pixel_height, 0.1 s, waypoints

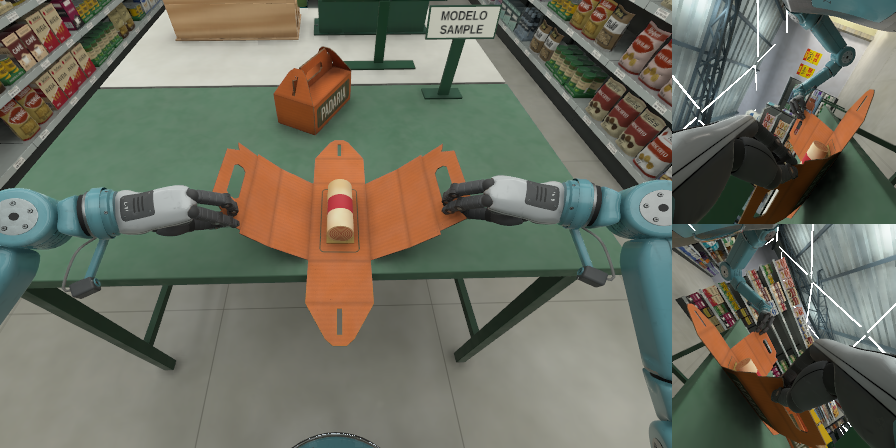R 182 366 307, -55 72 43, -79 -61 1, 0, tips 14 41 124, 17 52 125, 4 52 125. L -164 366 288, 56 72 41, -79 61 1, 0, tips 16 -39 124, 22 -50 126, 4 -51 124. Base. Head 0 53. Camera 467, 0 79 61, 100 0 0

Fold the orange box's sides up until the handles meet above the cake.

R438196117500500474500t503524489i503483493m500493497 L241206118501500526500t503475489i497519491m501507496 B500500500 E499500
